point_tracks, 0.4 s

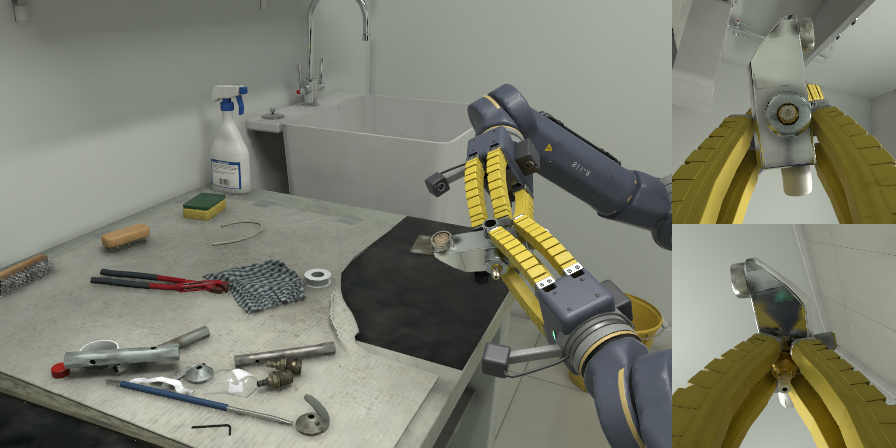R 191 11 728, -21 68 -71, 59 66 46, 5. L 203 27 708, -27 -54 80, -35 -72 -60, 38. Camera 493, 1 -93 -36
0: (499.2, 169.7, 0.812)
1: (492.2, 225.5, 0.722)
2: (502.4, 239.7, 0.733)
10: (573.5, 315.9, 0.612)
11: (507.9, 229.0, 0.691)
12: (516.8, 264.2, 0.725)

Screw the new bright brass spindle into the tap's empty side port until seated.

0: (498.9, 170.2, 0.812)
1: (488.3, 231.7, 0.728)
2: (505.6, 234.4, 0.725)
10: (573.9, 315.2, 0.612)
11: (509.3, 231.0, 0.693)
12: (516.4, 260.3, 0.722)
